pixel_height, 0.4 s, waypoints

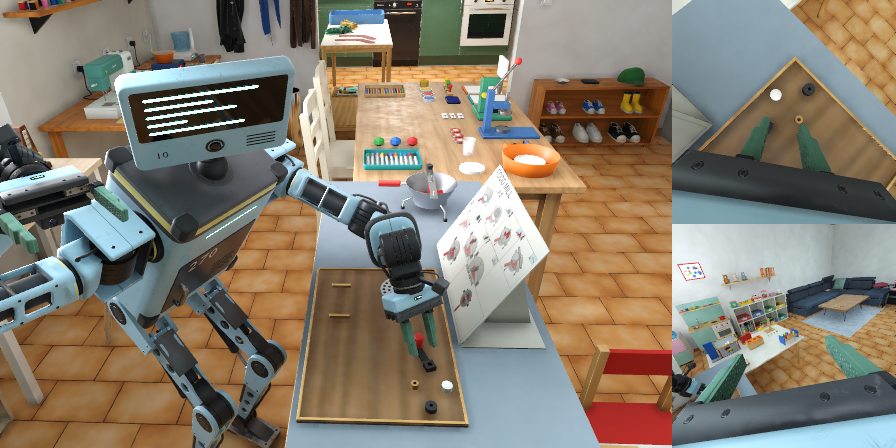R -352 330 563, 75 17 -64, -63 -9 -77, 110. L 158 733 741, 22 90 -37, -87 1 -49, 39. Base. Camera 823, -1 51 86, 100 3 0

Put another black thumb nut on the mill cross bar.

R077225492500500500500 L425388051496498499500 B500500500
